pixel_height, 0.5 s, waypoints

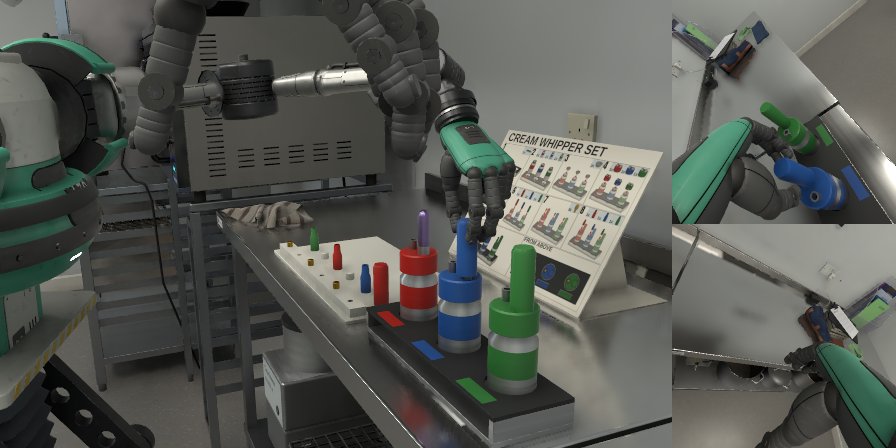R -28 28 288, -1 100 0, 99 1 -13, 96, tips 15 -12 123, 21 106 124, 4 106 125, -13 107 122, -28 104 102. L 163 217 810, -2 100 1, -36 -2 93, 32, tips 15 -23 124, 23 -70 126, 7 -70 125, -10 -41 62, -22 -39 56. Base. Camera 426, -1 25 97, 100 3 0

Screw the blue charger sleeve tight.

R274127398 L465226210500389499501t500500500i500500500m500499500r500500504l500500502 B500500500
